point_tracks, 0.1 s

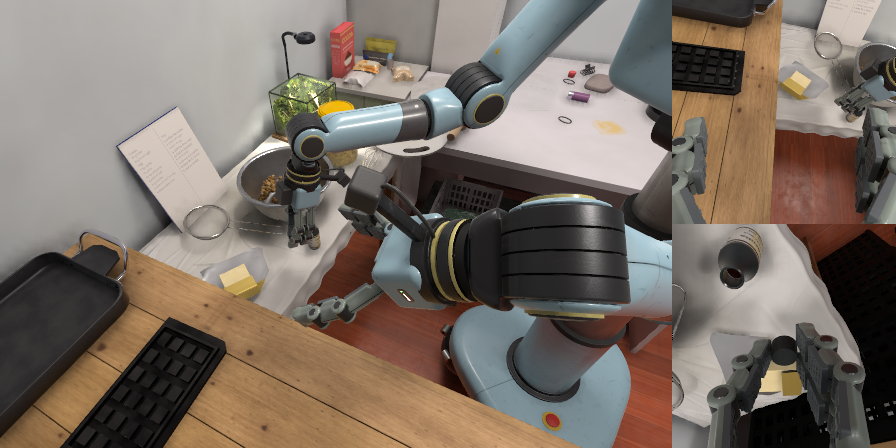R -86 28 789, -16 78 61, 52 59 -62, 20. L -11 44 408, -67 10 73, 42 -76 49, 104. Camera 670, -5 -70 -71
0: (300.1, 188.8, 0.715)
1: (289.9, 230.4, 0.801)
2: (298.4, 242.1, 0.776)
10: (417.1, 260.4, 0.321)
11: (348.4, 219.9, 0.439)
12: (298.5, 313.0, 0.378)

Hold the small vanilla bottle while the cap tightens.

0: (309.8, 169.8, 0.725)
1: (301.2, 215.6, 0.804)
2: (305.5, 221.1, 0.792)
10: (417.2, 259.9, 0.321)
11: (348.5, 219.7, 0.439)
12: (298.7, 312.6, 0.378)
